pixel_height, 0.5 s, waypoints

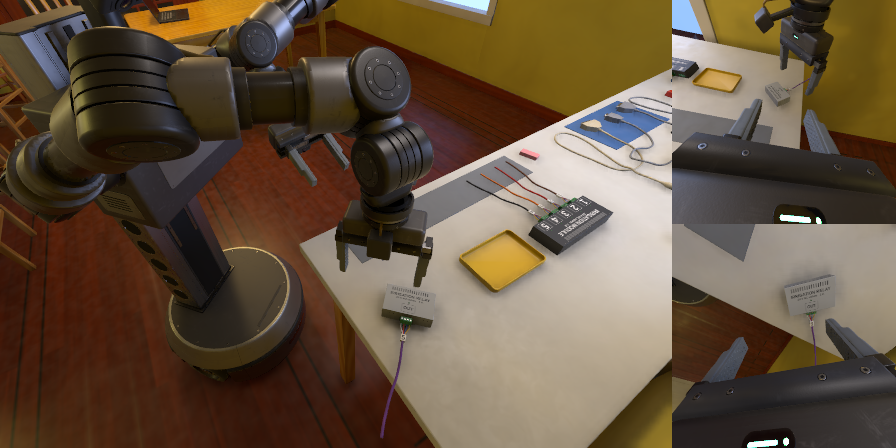R 52 430 305, -1 100 -5, 96 0 -28, 110. L -32 355 476, 53 41 -74, -83 8 -55, 60. Camera 556, -3 72 69, 100 5 0

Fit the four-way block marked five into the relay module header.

R377268129500500501500 L327169202
